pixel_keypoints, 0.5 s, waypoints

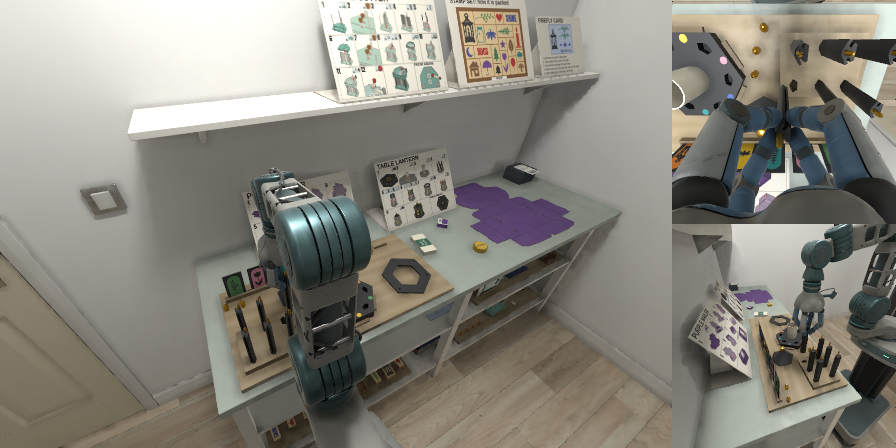R -135 145 737, 0 81 59, -95 -18 24, 14, tips 0 -16 156, 17 0 157, 0 17 157, -17 0 157. Base. Camera 752, 0 -81 -58

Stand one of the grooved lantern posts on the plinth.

R505466527508524527500522522t500515492i475500485m500474484r524500485 B500500500
